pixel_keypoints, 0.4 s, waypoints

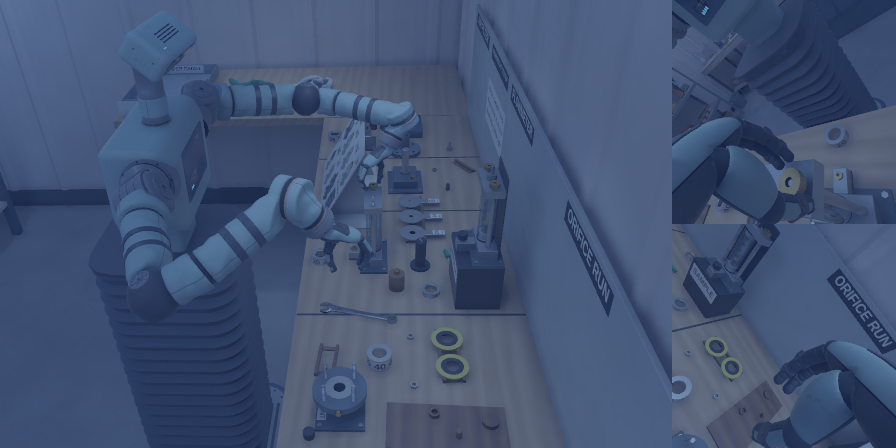R 21 80 1233, 4 82 56, 98 -14 13, 40, tips 12 13 104, 20 66 105, 5 66 106. L 103 -117 1795, 4 83 56, 81 -36 47, 36, tips 13 -16 105, 19 -64 104, 5 -66 105. Base. Camera 1148, -4 -83 -56

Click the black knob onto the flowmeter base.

R490556506477625515509631497t500499500i500500500m500500500 L535355490540408492530417489t500500500i501502501m500504500 B500500499
